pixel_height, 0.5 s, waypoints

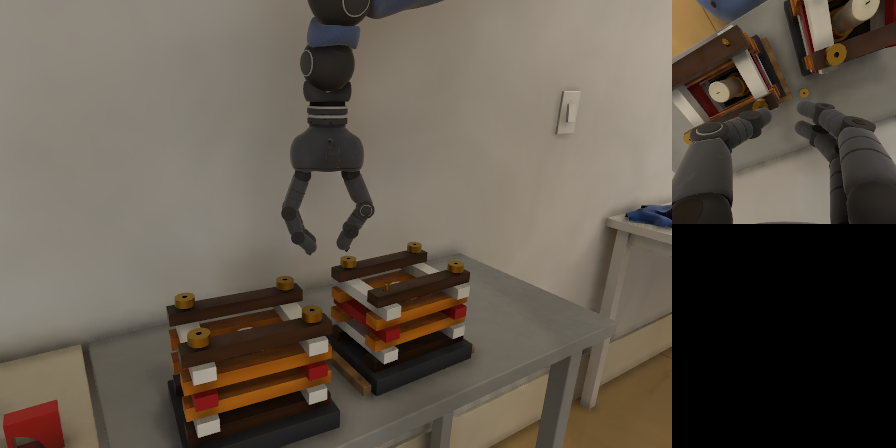R -10 253 710, 1 100 -2, -100 1 -6, 31, tips 0 -28 177, 15 26 178, -15 26 178. Base. Camera 456, 1 31 95, 100 -2 0

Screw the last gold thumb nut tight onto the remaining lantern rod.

R299265156497568500501t500500500i500501500m500500500 B500500500
